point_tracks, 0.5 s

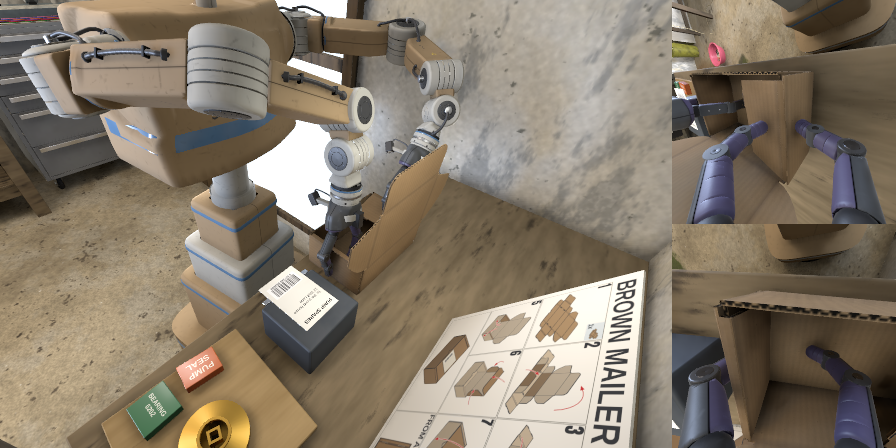R 9 79 667, -6 85 52, 63 -37 68, 54, tips 0 -37 146, 0 34 146. L 130 -42 746, -43 88 20, 51 5 86, 31, tips 0 21 145, 0 -27 146. Base. Camera 1357, 7 -75 -65
0: (343.4, 211.1, 0.604)
1: (328.0, 268.6, 0.642)
2: (349.6, 252.7, 0.692)
3: (0.000, -0.037, 0.146)
4: (0.000, 0.034, 0.146)
10: (414.4, 158.7, 0.722)
11: (393.7, 206.3, 0.768)
12: (386.0, 204.1, 0.724)
13: (0.000, 0.021, 0.145)
14: (0.000, -0.027, 0.146)
base: (0.000, 0.000, 0.000)

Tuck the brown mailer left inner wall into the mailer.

0: (342.8, 213.7, 0.610)
1: (325.8, 271.4, 0.644)
2: (349.1, 254.6, 0.700)
3: (0.000, -0.034, 0.146)
4: (0.000, 0.044, 0.149)
10: (406.1, 166.4, 0.705)
11: (390.7, 211.8, 0.770)
12: (384.4, 214.1, 0.746)
13: (0.000, 0.018, 0.144)
14: (0.000, -0.019, 0.145)
